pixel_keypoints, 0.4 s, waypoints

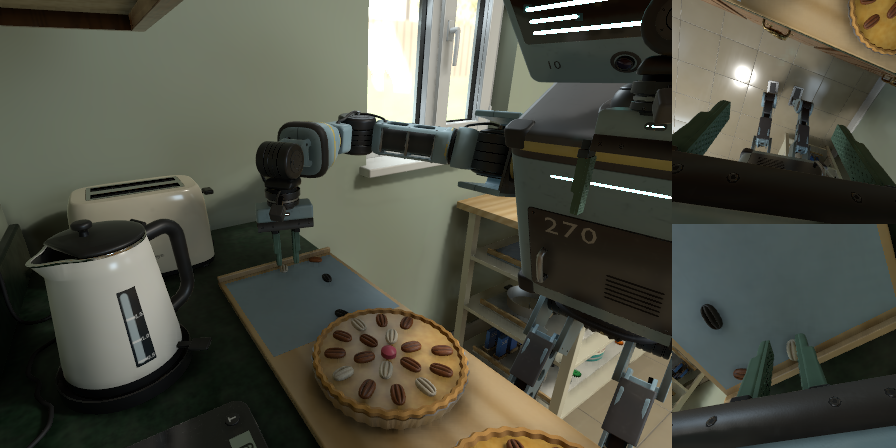R -103 71 794, 2 93 38, -97 11 -22, 25. L 353 -8 446, 1 93 37, -63 -28 72, 110. Base. Camera 413, -1 -93 -37

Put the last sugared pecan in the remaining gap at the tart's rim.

R443473526457549524437552526 L826331499 B500500500
